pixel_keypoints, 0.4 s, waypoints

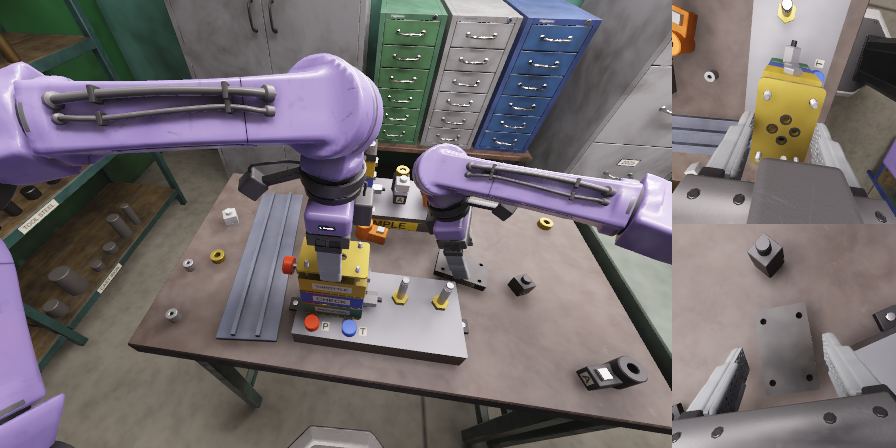R 258 65 568, 43 73 54, -39 69 -61, 78. L -2 41 403, 1 67 74, -13 74 -66, 61. Base. Camera 516, 0 -67 -74

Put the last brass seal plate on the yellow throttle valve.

R613480499 L496462535494582538501523518 B500500500
